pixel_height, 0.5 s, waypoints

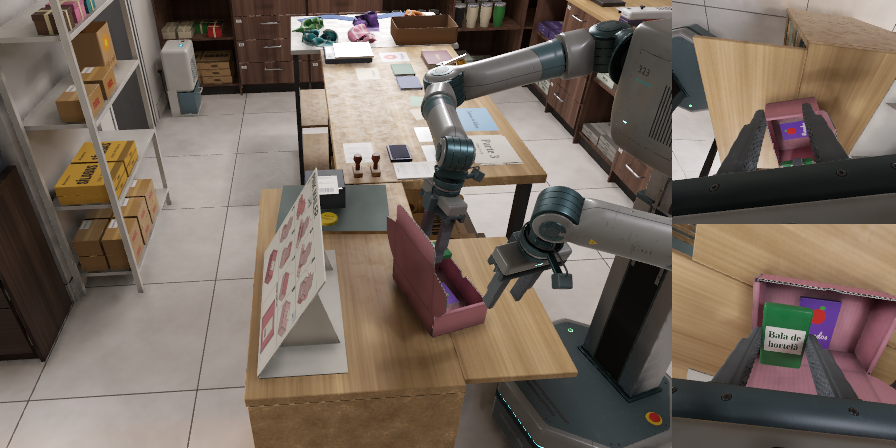R 216 826 1037, -13 99 -4, 32 1 -95, 59. L 312 737 776, -10 95 29, -95 0 -32, 50. Base. Camera 938, -1 58 81, 100 1 0

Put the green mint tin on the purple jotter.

R438271094499500500495 L502296201500500500500 B500500500
